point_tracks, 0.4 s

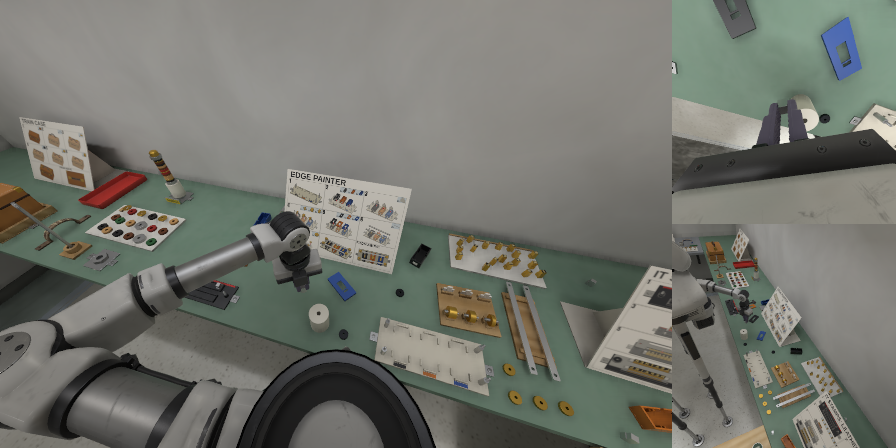R -92 170 617, 1 69 72, 96 -21 19, 12. Base. Head 0 46. Camera 689, 0 -70 -72
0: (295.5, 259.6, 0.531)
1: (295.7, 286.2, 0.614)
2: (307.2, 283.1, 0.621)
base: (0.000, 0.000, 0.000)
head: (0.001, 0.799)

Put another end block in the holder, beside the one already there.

0: (246.1, 256.9, 0.537)
1: (255.4, 284.2, 0.619)
2: (261.9, 279.9, 0.628)
